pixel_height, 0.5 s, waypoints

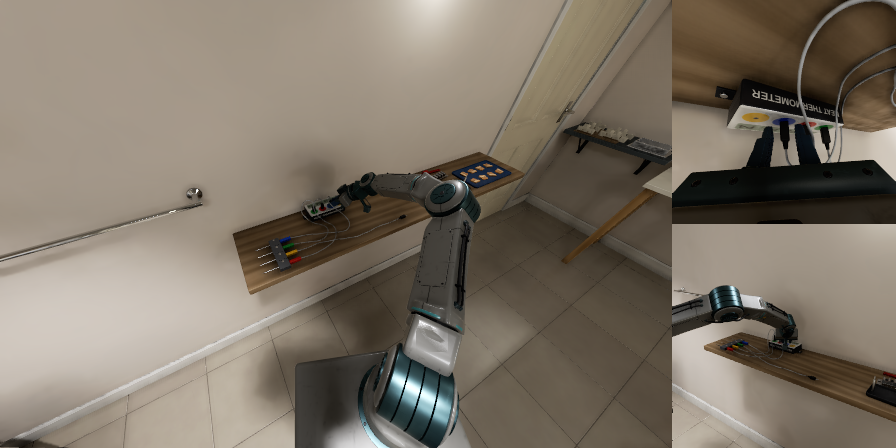R -16 627 772, -66 67 34, -45 1 -89, 28. Base. Camera 685, 0 70 71, 100 0 0

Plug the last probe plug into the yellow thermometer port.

R361198112501473439500 B500500500
